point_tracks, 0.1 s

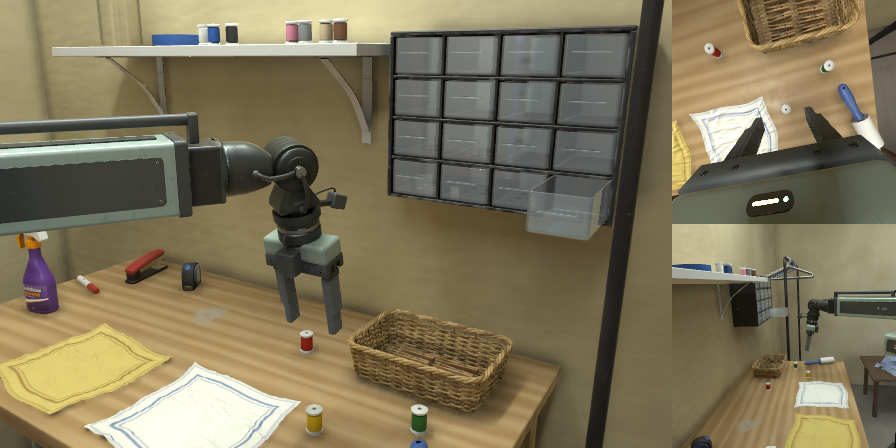R -36 148 937, 11 90 42, 84 14 -53, 70. Camera 1363, 0 -96 -27
0: (301.7, 249.6, 0.887)
1: (289.4, 310.9, 0.961)
2: (336.3, 323.8, 0.914)

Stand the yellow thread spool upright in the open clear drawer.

0: (300.9, 267.3, 0.894)
1: (289.2, 326.4, 0.969)
2: (335.7, 340.0, 0.921)
